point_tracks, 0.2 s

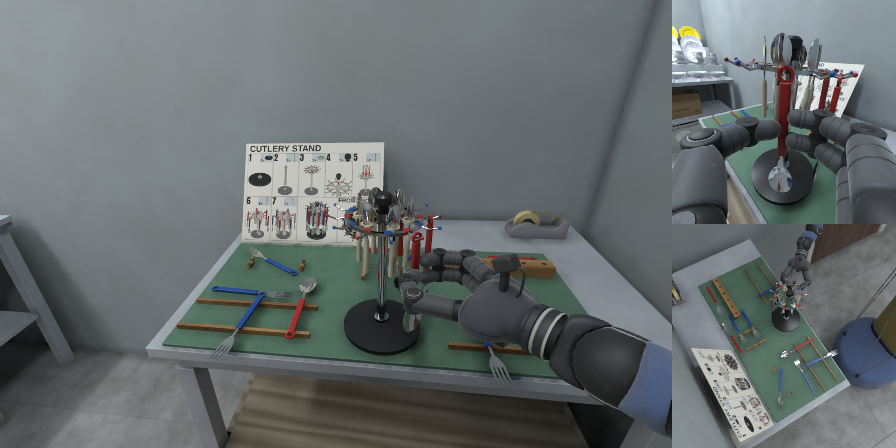R 127 74 546, -60 -27 75, 79 -30 53, 6, tips 0 -15 159, 15 13 160, -15 13 160. Base. Camera 504, -5 -89 -44
0: (485.4, 303.4, 0.457)
1: (409.4, 272.6, 0.540)
2: (420.3, 266.6, 0.553)
3: (0.000, -0.015, 0.159)
4: (0.015, 0.013, 0.160)
5: (-0.015, 0.013, 0.160)
base: (0.000, 0.000, 0.000)

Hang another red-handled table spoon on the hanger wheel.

0: (499.6, 290.5, 0.479)
1: (418.4, 269.0, 0.548)
2: (424.5, 263.5, 0.562)
3: (0.000, -0.011, 0.156)
4: (0.015, 0.012, 0.160)
5: (-0.015, 0.010, 0.159)
